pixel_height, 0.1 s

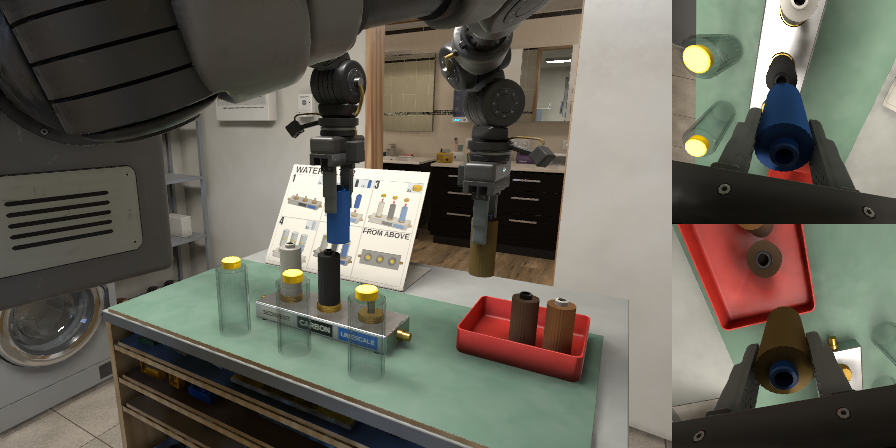R 245 192 730, 0 100 0, -54 0 -84, 41. L 3 154 801, -1 100 0, 54 0 84, 41. Base. Camera 402, 0 23 97, 100 1 0

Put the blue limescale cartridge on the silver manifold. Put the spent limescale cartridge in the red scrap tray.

R493233209500500500489 L361206249500500499489 B500500500
